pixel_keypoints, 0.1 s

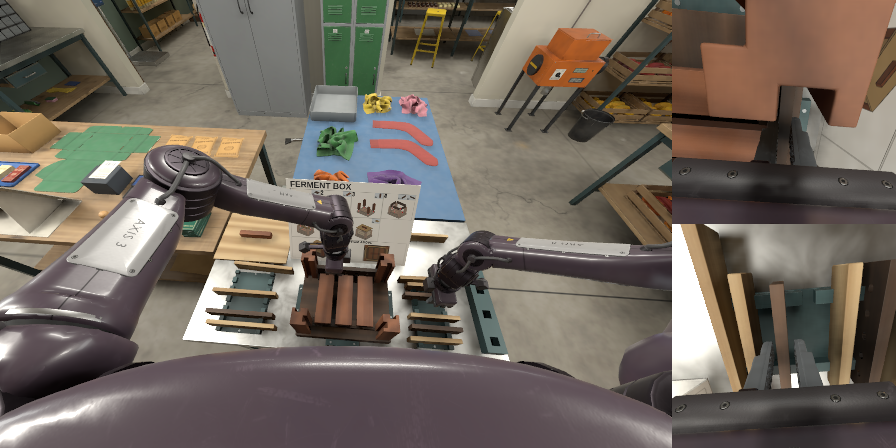R 299 228 714, 0 57 82, -7 82 -57, 22. L -2 145 736, 0 57 82, 8 -82 57, 11. Base. Head 0 55. Camera 763, 0 -57 -82

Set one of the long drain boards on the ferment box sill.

R607585500592600491592610508 L498539501499556505498573497 B500500500 E500500
